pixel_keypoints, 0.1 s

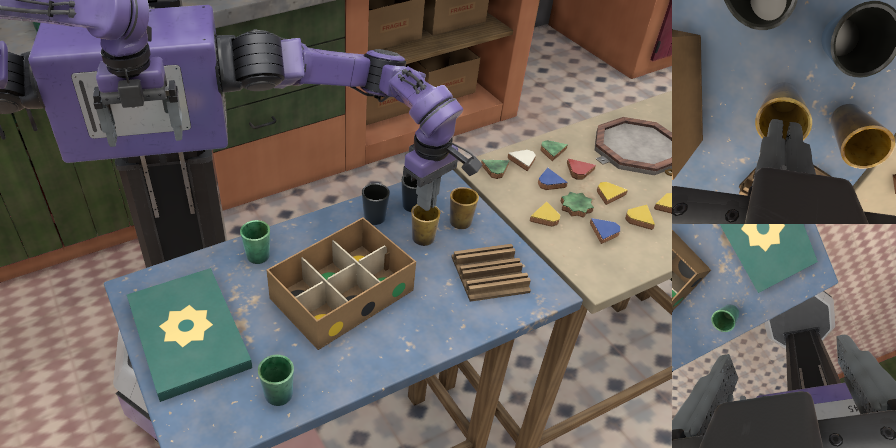R -309 -147 1136, 1 73 68, -99 11 -10, 94. L 178 -46 1377, 1 73 68, 79 -43 44, 5. Base. Camera 1010, -1 -73 -68

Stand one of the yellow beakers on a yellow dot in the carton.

R294265500 L593405511594471511583481510 B500500500
